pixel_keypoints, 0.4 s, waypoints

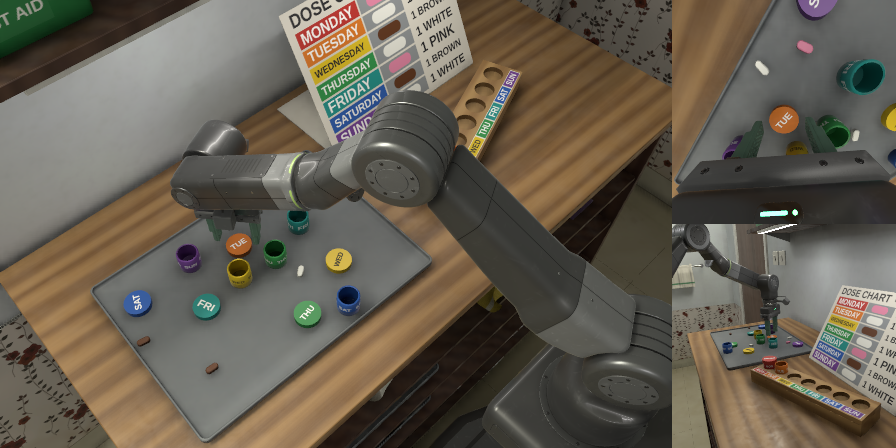R -178 19 1185, 2 58 81, 99 9 -9, 60. Base. Camera 1856, -2 -58 -81

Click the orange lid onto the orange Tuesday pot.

R393467519 B500500500
